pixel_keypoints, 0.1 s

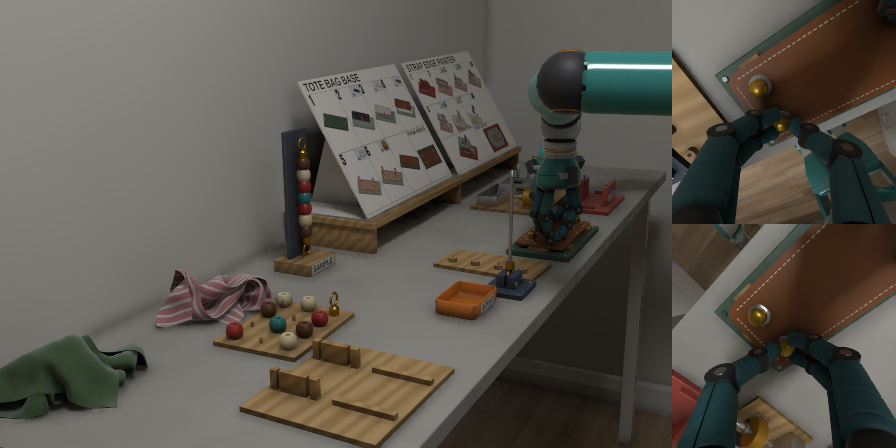R 453 -24 1683, 3 97 26, -92 13 -36, 8, tips 0 -13 144, 12 11 145, -12 12 146. L 419 16 1542, 4 96 26, 89 -15 42, 8, tips 0 13 145, 12 -11 145, -12 -13 146. Base. Camera 484, -3 -96 -27

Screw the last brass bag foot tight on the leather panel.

R717396501722479501708483500t500498500i500503500m500503500 L719419500724509501710512499t500502499i500497500m500497500 B500500500
